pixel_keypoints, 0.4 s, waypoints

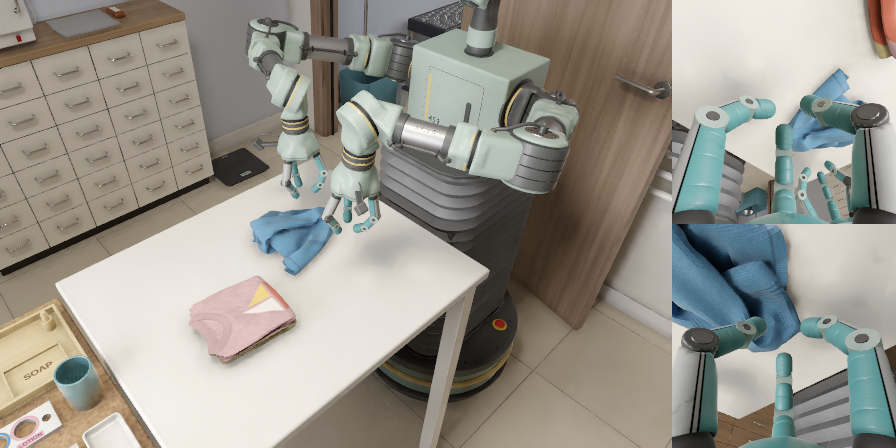R -78 -87 1216, 6 80 59, 56 -52 64, 38, tips 0 -27 147, 23 13 146, -23 13 146. L 25 0 1024, -9 74 66, -82 32 -47, 25, tips 0 26 145, 15 -9 143, -15 -9 143. Base. Camera 1642, 0 -76 -65

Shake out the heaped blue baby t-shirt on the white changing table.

R461378502459455499474435504i501500500m499500500 L507424540491500538514485541t500501502i508495503m492495503 B500500500
